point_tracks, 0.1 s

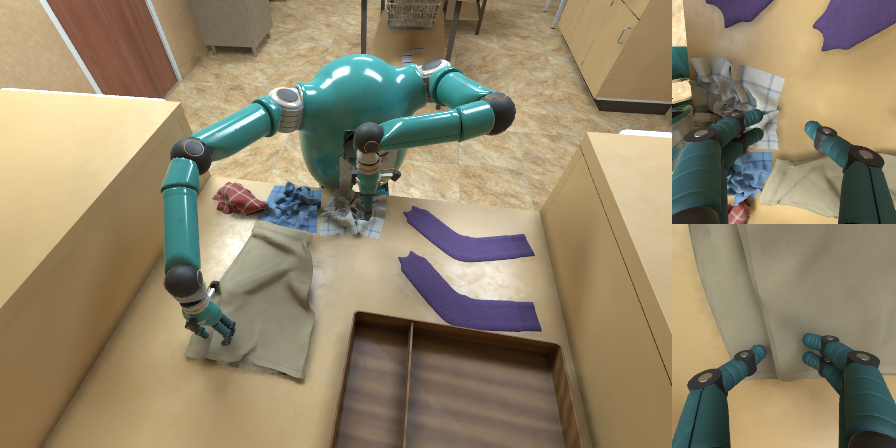R -310 285 893, 4 71 70, 99 9 -14, 40, tips 0 -29 146, 12 28 147, -12 28 147. L 88 -47 988, 5 65 76, -4 76 -65, 46, tips 0 32 145, 12 -31 146, -12 -31 146. Base. Camera 878, -5 -64 -77
0: (199.4, 309.1, 0.809)
1: (203.0, 332.9, 0.897)
2: (224.8, 336.1, 0.889)
3: (0.000, -0.029, 0.146)
4: (0.012, 0.028, 0.147)
5: (-0.012, 0.028, 0.147)
10: (367.2, 174.5, 0.897)
11: (366.4, 215.1, 0.967)
12: (366.0, 198.2, 1.010)
13: (0.000, 0.032, 0.145)
14: (0.012, -0.031, 0.146)
15: (-0.012, -0.031, 0.146)
base: (0.000, 0.000, 0.000)

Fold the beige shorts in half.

0: (200.5, 309.7, 0.812)
1: (203.9, 333.4, 0.900)
2: (225.8, 336.6, 0.891)
10: (367.4, 174.6, 0.897)
11: (366.6, 215.1, 0.967)
12: (366.2, 198.3, 1.009)
15: (-0.012, -0.030, 0.146)
